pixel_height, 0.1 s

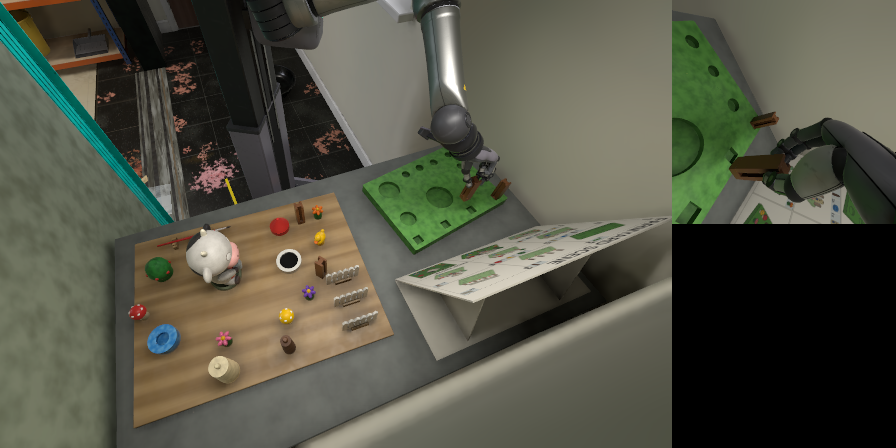R 326 554 472, 15 96 -24, 92 -4 39, 14, tips 12 26 104, 20 53 105, 5 54 105, -8 36 48. Base. Camera 702, 1 84 54, 100 -1 0

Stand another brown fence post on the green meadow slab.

R484187117496488499486t501512497i499493498m500495498r500500500 B500500500
